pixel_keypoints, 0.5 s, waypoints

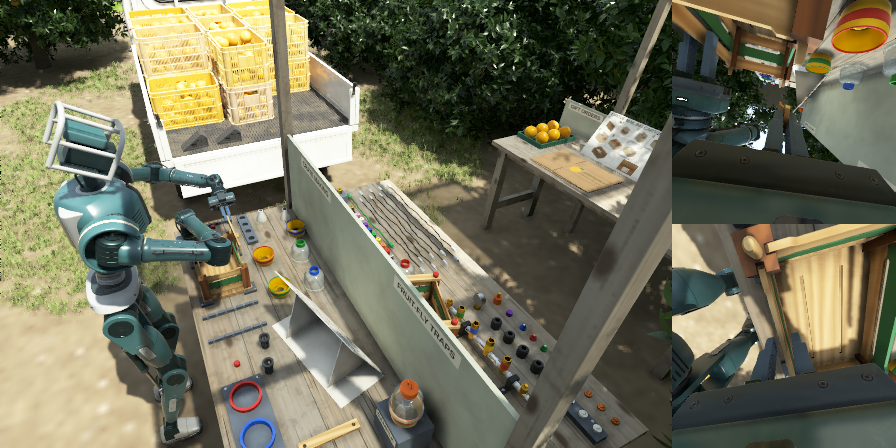R -570 144 1759, 1 80 60, 91 -25 32, 22. L -456 -20 1808, 39 79 -47, 91 -25 33, 5. Base. Camera 1297, 0 -79 -61

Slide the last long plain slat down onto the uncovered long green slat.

R354508489353545488366539491 L385459500394491499390492501
